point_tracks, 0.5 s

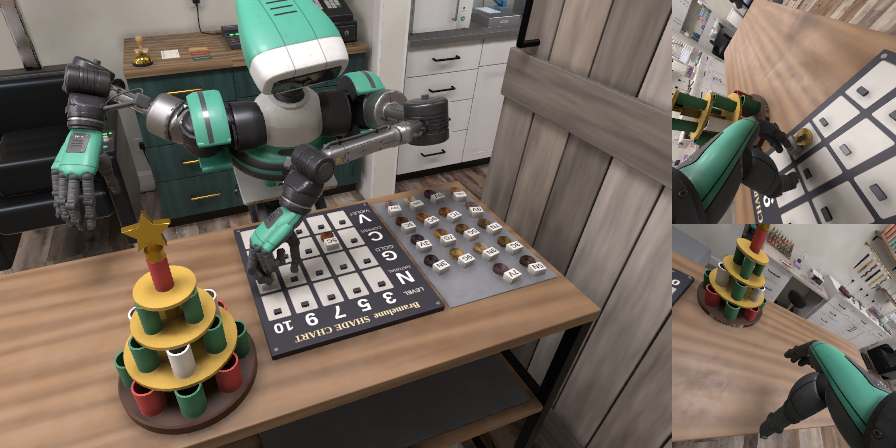R -436 -36 855, 0 81 59, -4 59 -81, 96, tips 15 -12 123, 21 106 124, 4 106 125, -13 107 122, -28 104 102. L -106 90 873, 18 86 47, 92 -32 22, 37, tips 15 -21 124, 24 -72 125, 6 -73 125, -10 -40 64, -22 -40 59. Base. Camera 1503, 0 -80 -60
0: (80.2, 145.3, 0.784)
1: (114.4, 187.5, 0.902)
2: (86.3, 222.0, 0.808)
3: (0.015, -0.012, 0.123)
4: (0.021, 0.106, 0.124)
5: (0.004, 0.106, 0.125)
6: (-0.013, 0.107, 0.122)
7: (-0.028, 0.104, 0.102)
10: (263.3, 215.5, 0.816)
11: (293.5, 265.3, 0.879)
12: (265.1, 275.4, 0.866)
13: (0.015, -0.021, 0.124)
14: (0.024, -0.072, 0.125)
15: (0.006, -0.073, 0.125)
16: (-0.010, -0.040, 0.064)
17: (-0.022, -0.040, 0.059)
base: (0.000, 0.000, 0.000)

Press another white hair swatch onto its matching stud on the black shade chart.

0: (80.3, 145.5, 0.784)
1: (114.6, 187.6, 0.902)
2: (86.4, 222.1, 0.808)
10: (265.1, 227.8, 0.832)
11: (295.0, 275.5, 0.896)
12: (266.7, 285.9, 0.883)
13: (0.015, -0.020, 0.124)
14: (0.024, -0.075, 0.126)
15: (0.007, -0.073, 0.125)
16: (-0.010, -0.040, 0.065)
17: (-0.021, -0.039, 0.059)
